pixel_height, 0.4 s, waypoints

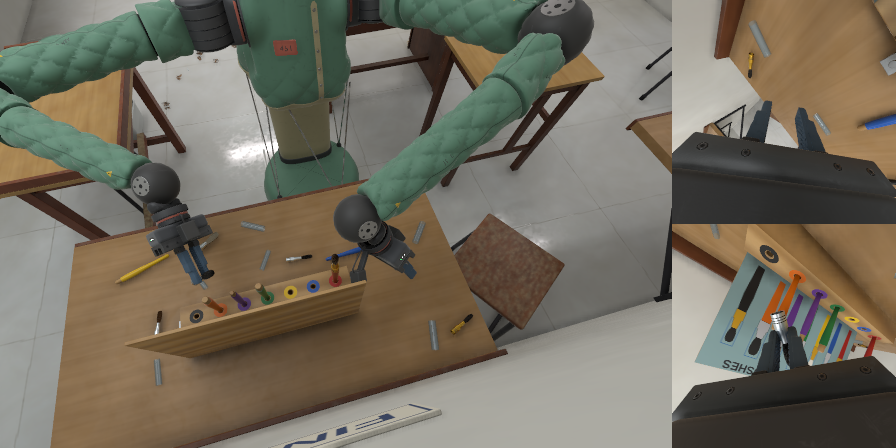R -289 649 207, 38 52 -76, 53 55 64, 12. L 149 685 235, 54 82 -18, -58 52 63, 34. Base. Camera 807, 0 89 45, 100 0 0

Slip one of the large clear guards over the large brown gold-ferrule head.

R196278174495511465488 L417286105496474525500 B500500500
